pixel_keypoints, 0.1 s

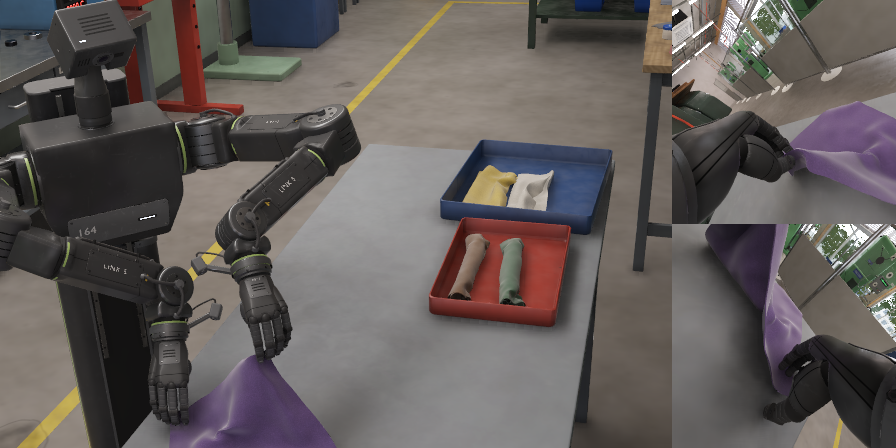R -253 307 1549, 6 92 40, 7 40 -92, 45, tips 10 8 105, 17 66 105, 3 65 105, -11 64 102, -23 65 92. L -115 199 1446, 11 96 27, -30 -23 93, 0, tips 14 -37 102, 18 -49 105, 4 -47 104, -11 -43 102, -24 -45 92. Base. Camera 1757, -5 -90 -43

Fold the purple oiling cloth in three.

R341683502351766494347788506t504519497i500493499m500496499r500498500l500499500 L416582500425688500428694500t501492497i500507497m500502499r500500500l500500500
